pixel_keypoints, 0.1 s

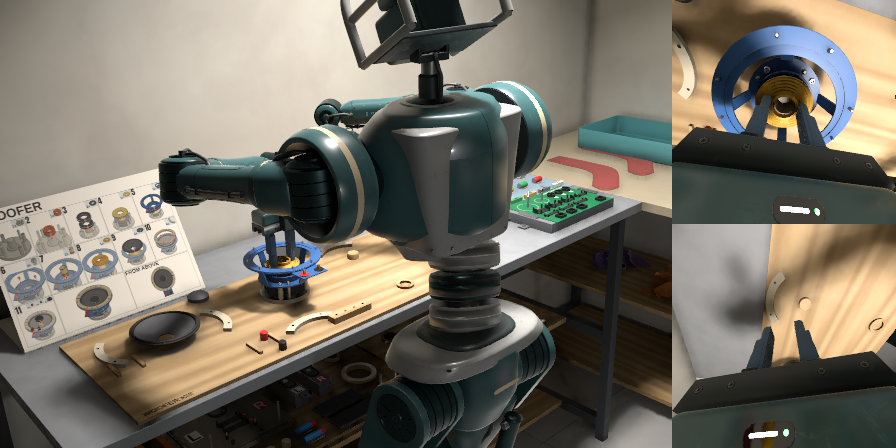R -3 -64 1909, 6 93 36, 89 11 -44, 30. L -119 74 1733, 5 93 36, 77 -27 58, 36. Base. Camera 776, -6 -93 -36

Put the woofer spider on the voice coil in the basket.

R494389500 L441481503450554496442558509 B500500500
